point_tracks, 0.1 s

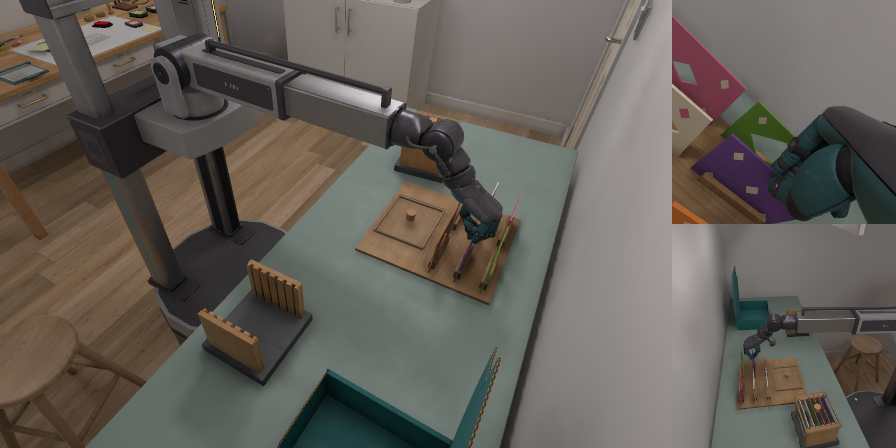R 302 25 905, -5 79 61, 87 34 -36, 0, tips 15 42 121, 23 53 121, 6 53 122, -7 29 67, -17 28 70. Base. Camera 747, 0 -73 -69
0: (488.7, 188.1, 0.832)
1: (468.9, 232.9, 0.909)
2: (477.9, 236.1, 0.901)
3: (0.015, 0.042, 0.121)
4: (0.023, 0.053, 0.121)
5: (0.006, 0.053, 0.122)
6: (-0.007, 0.029, 0.067)
7: (-0.017, 0.028, 0.070)
base: (0.000, 0.000, 0.000)

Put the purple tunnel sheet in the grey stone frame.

0: (490.6, 182.8, 0.822)
1: (470.3, 228.6, 0.899)
2: (479.7, 231.8, 0.891)
3: (0.023, 0.082, 0.091)
4: (0.019, 0.032, 0.111)
5: (0.004, 0.031, 0.108)
6: (-0.008, 0.028, 0.067)
7: (-0.015, 0.029, 0.070)
